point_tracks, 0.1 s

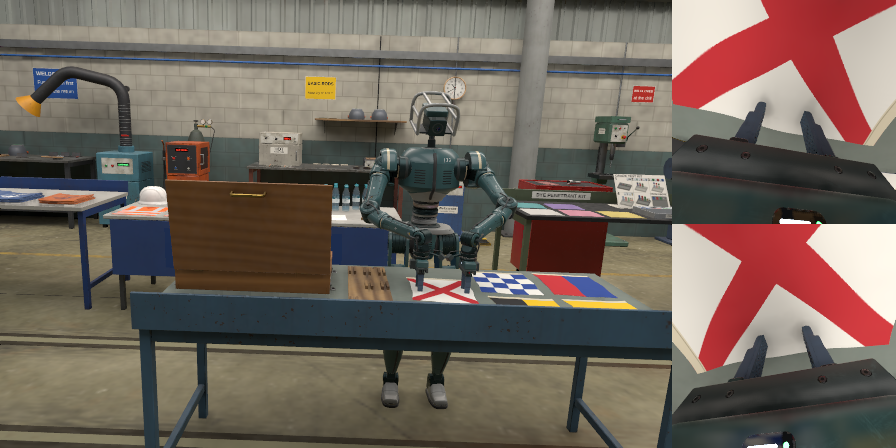R 345 257 2077, -3 98 21, -2 20 -98, 50. L 534 265 2069, -4 98 19, 2 -19 98, 50. Base. Camera 663, 3 -98 -20
0: (420.1, 257.1, 2.053)
1: (416.9, 282.4, 2.112)
2: (419.4, 287.9, 2.043)
10: (466.9, 259.1, 2.046)
11: (462.4, 284.5, 2.103)
12: (466.3, 289.9, 2.034)
base: (0.000, 0.000, 0.000)

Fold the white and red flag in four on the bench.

0: (419.9, 258.1, 2.053)
1: (416.8, 283.1, 2.113)
2: (419.2, 288.8, 2.045)
10: (466.9, 260.2, 2.047)
11: (462.4, 285.6, 2.104)
12: (466.3, 291.0, 2.036)
